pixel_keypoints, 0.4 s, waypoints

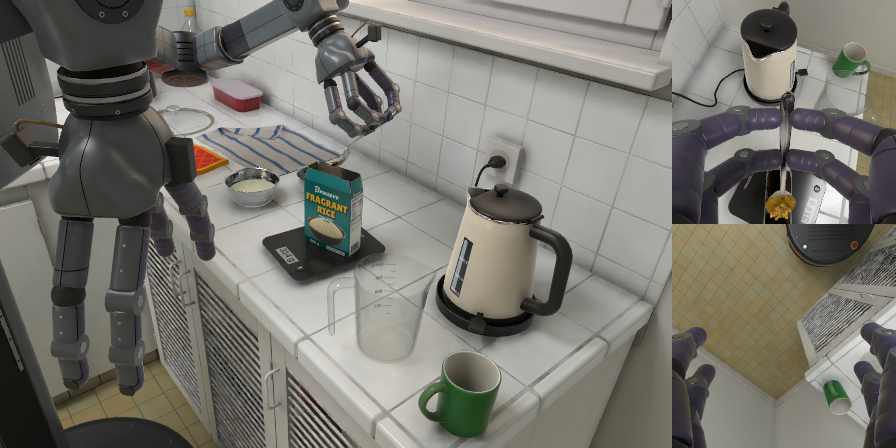R -167 66 483, -2 85 52, 12 -52 85, 151, tips 22 -87 176, 22 87 176, -22 87 176, -22 -87 176. L 77 -166 944, 49 87 5, -58 36 -73, 5, tips 22 14 155, 22 -11 155, -22 -10 156, -22 12 156. Camera 646, 2 -85 -52

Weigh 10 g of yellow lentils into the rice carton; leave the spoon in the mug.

R291430501269714501349530501t500500500i500500500m500500500r500500500 L491264520529341502535337498t500497498i500503499m500504497r500497498
